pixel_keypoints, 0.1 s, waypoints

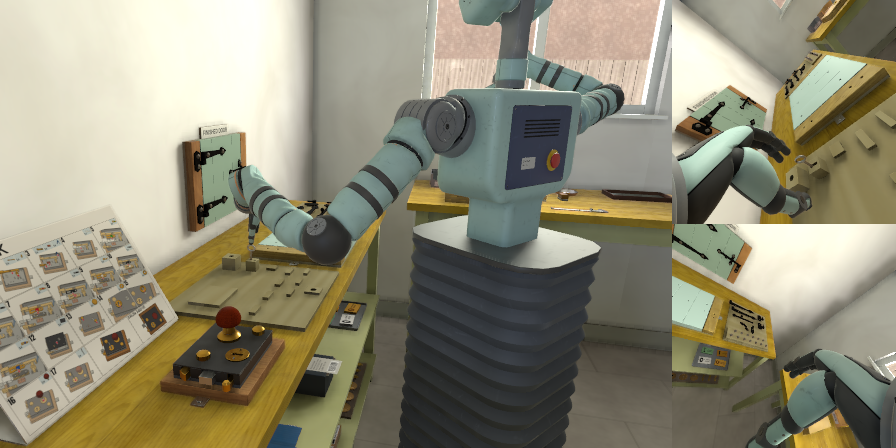R 495 -362 1587, -2 96 26, -60 -22 77, 81, tips 13 -10 103, 18 89 104, 3 90 105. L -216 27 1217, -14 89 44, 8 45 -89, 50, tips 13 -8 104, 20 -70 105, 5 -70 105. Base. Camera 478, 2 -96 -27

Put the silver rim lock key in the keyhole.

R648284500657340500632338500 L418451540413522539418501542t500500500i500500500m500501500 B500500500
